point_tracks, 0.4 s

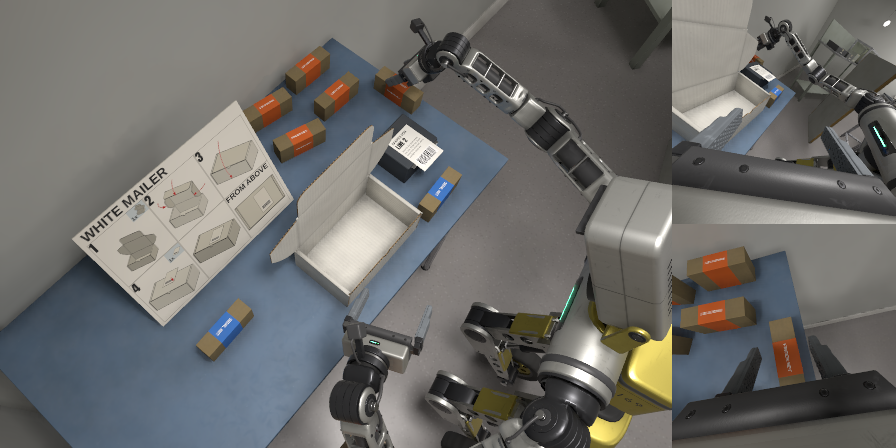R 162 -384 1405, -46 -1 89, 65 -69 33, 66. L 109 147 1009, 40 -65 65, 91 21 -34, 110. Base. Camera 1217, 3 -41 -91
0: (427.5, 59.8, 1.298)
1: (388.4, 82.0, 1.391)
2: (409.1, 61.8, 1.419)
10: (371.4, 356.4, 0.931)
11: (429.2, 313.0, 0.987)
12: (361.4, 294.4, 1.032)
base: (0.000, 0.000, 0.000)

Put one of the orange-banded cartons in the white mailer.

0: (421.4, 68.6, 1.336)
1: (383.7, 89.4, 1.428)
2: (404.1, 69.7, 1.456)
10: (371.3, 356.3, 0.931)
11: (429.1, 312.9, 0.987)
12: (361.3, 294.3, 1.032)
